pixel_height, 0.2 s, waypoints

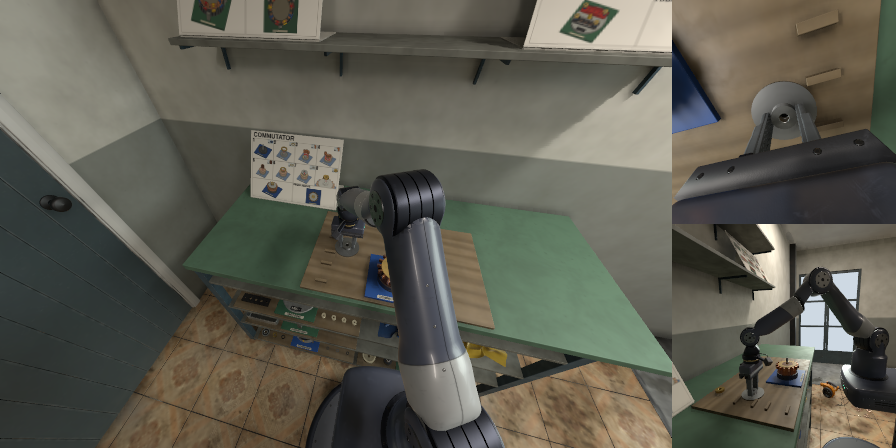R 43 659 531, 0 100 0, -98 0 21, 35. Base. Camera 690, 0 72 70, 100 0 0

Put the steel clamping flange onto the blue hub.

R346243031499500500465 B500501500
